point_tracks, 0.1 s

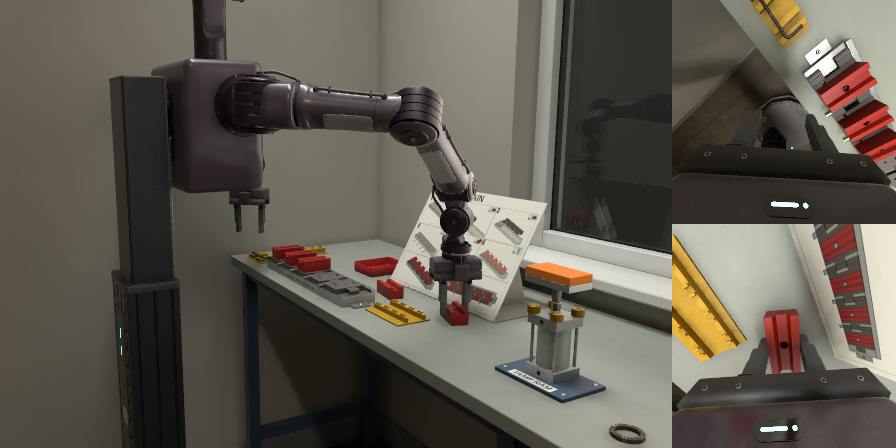R 272 195 1456, 0 98 17, 99 -3 14, 40. L -257 13 1890, 0 99 17, 97 4 -25, 60. Base. Camera 471, 0 -98 -17
0: (454.8, 257.0, 1.435)
1: (440.4, 308.4, 1.452)
2: (465.7, 307.2, 1.460)
10: (248.1, 187.4, 1.870)
11: (261.7, 227.9, 1.880)
12: (236.6, 226.8, 1.900)
base: (0.000, 0.000, 0.000)

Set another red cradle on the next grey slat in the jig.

0: (454.8, 251.6, 1.434)
1: (442.5, 303.1, 1.451)
2: (463.7, 302.1, 1.458)
10: (248.1, 187.4, 1.870)
11: (261.7, 227.9, 1.880)
12: (236.6, 226.7, 1.900)
